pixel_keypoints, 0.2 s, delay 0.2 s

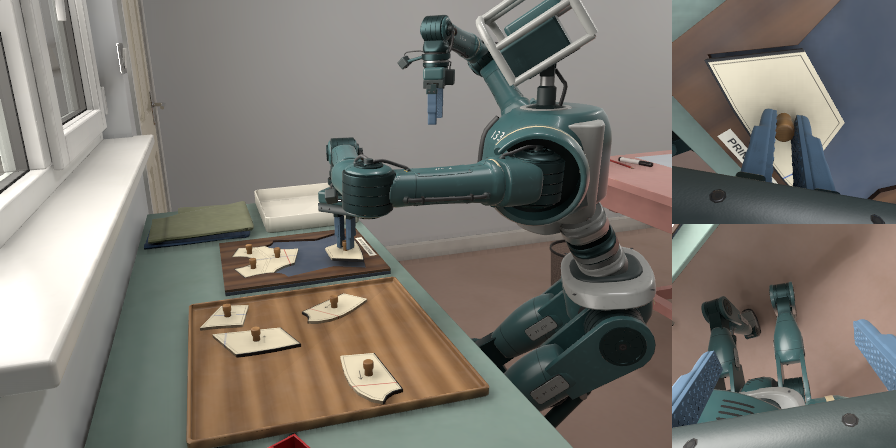R 250 -271 1453, 4 95 31, 29 -31 91, 110. L 22 43 1314, 4 95 31, -85 -13 51, 14. Base. Camera 495, -5 -95 -31

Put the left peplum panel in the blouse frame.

R598265500 L507453500505528498512530503 B500500500
